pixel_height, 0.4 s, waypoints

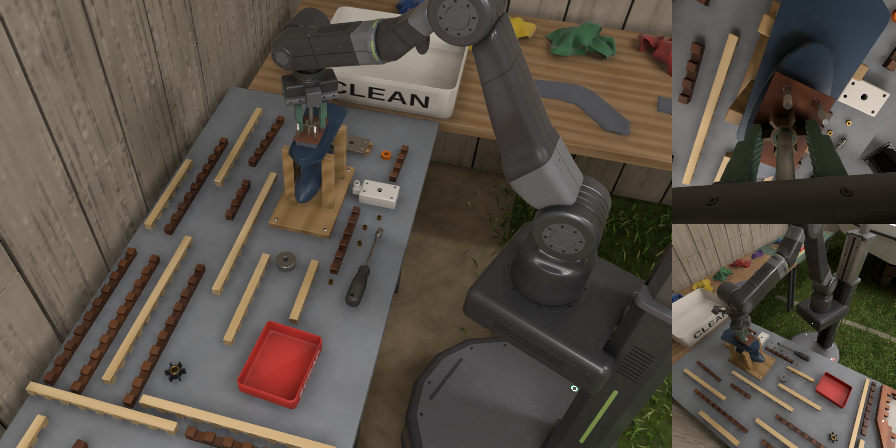R -52 881 1091, 0 100 0, 97 0 25, 38. Base. Camera 1115, 0 74 67, 100 0 0

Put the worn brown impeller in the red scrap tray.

R308084341500504500496
